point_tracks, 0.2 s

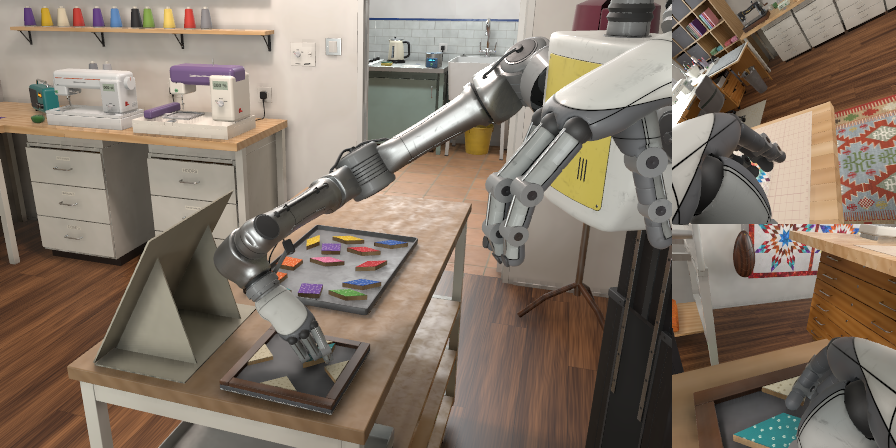R -28 235 1176, 42 75 51, 46 31 -84, 26, tips 15 21 122, 17 80 124, 7 47 80, -11 43 72. L 180 6 472, 1 94 35, 99 -6 13, 104, tips 9 10 133, 25 -112 135, 7 -113 135, -11 -113 131. Base. Camera 651, 0 -94 -35
0: (290.2, 305.7, 1.116)
1: (314.3, 344.7, 1.196)
2: (325.3, 356.7, 1.157)
3: (0.015, 0.021, 0.122)
4: (0.017, 0.080, 0.124)
5: (0.007, 0.047, 0.080)
6: (-0.011, 0.043, 0.072)
10: (601.2, 65.4, 0.430)
11: (655.9, 227.0, 0.480)
12: (498.6, 236.6, 0.464)
13: (0.009, 0.010, 0.133)
14: (0.025, -0.112, 0.135)
15: (0.007, -0.113, 0.135)
16: (-0.011, -0.113, 0.131)
base: (0.000, 0.000, 0.000)

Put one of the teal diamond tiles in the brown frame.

0: (290.2, 305.9, 1.116)
1: (315.1, 345.9, 1.193)
2: (324.4, 356.0, 1.160)
3: (0.016, 0.026, 0.122)
4: (0.018, 0.075, 0.124)
10: (600.7, 65.5, 0.430)
11: (655.7, 227.1, 0.480)
12: (498.3, 236.8, 0.464)
